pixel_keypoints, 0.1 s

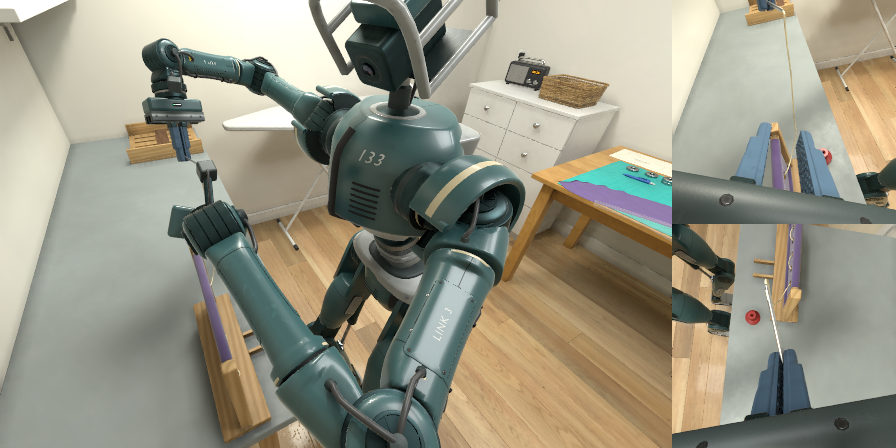R -346 -155 717, 12 97 19, -69 22 -69, 2. L -244 -1 591, -43 -4 90, 89 16 43, 26. Base. Camera 685, 3 -80 -60

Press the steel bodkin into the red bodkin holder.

R334333501356412485349413491 L381497500387496499360492496
